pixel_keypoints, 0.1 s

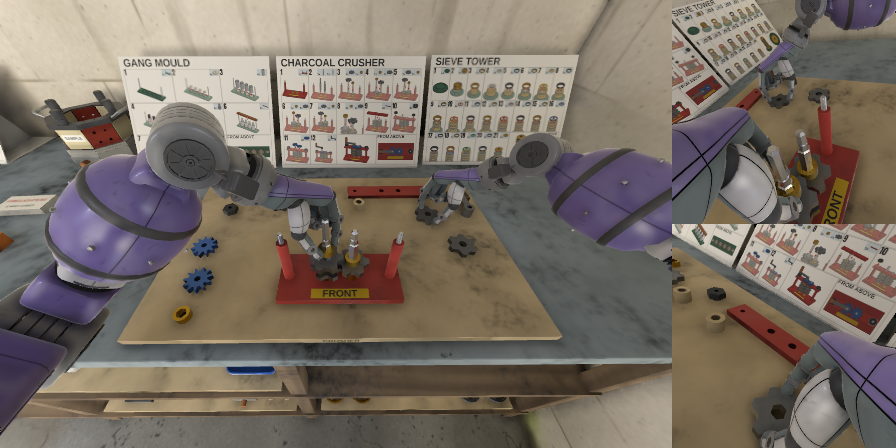R 219 -28 561, -31 76 57, -41 -65 65, 25, tips 16 19 124, 15 73 125, 7 44 71, -10 41 63. L -17 34 381, 24 84 49, -69 50 -51, 11, tips 15 -29 124, 15 -65 125, 7 -45 63, -10 -43 56. Base. Head 0 45. Camera 406, 0 -71 -71

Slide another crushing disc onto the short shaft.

R622413501596486510587475493t500513498i501489498m500500498r500500498 L466438530485544534493534518t500489498i501510498m500500500r500500500 B500500500
